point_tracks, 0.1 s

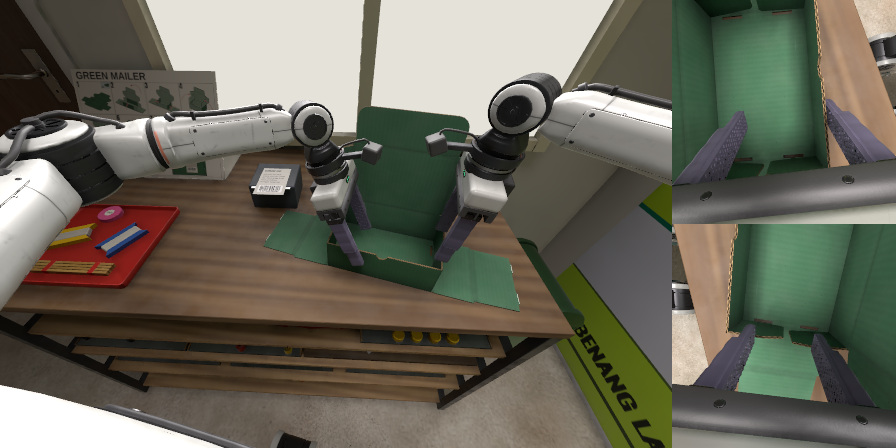R 211 31 493, -7 68 73, 29 -68 67, 69. L 53 36 530, 36 73 58, -24 67 -70, 93. Base. Camera 459, 0 -71 -71
0: (470.3, 191.7, 0.406)
1: (442.3, 256.4, 0.463)
2: (442.3, 223.4, 0.523)
10: (340.1, 194.9, 0.461)
11: (354.9, 260.7, 0.491)
12: (364.1, 222.1, 0.570)
base: (0.000, 0.000, 0.000)

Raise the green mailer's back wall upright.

0: (468.5, 196.1, 0.414)
1: (441.3, 259.6, 0.470)
2: (441.3, 226.6, 0.530)
10: (338.3, 179.6, 0.434)
11: (356.9, 241.8, 0.479)
12: (361.0, 216.7, 0.532)
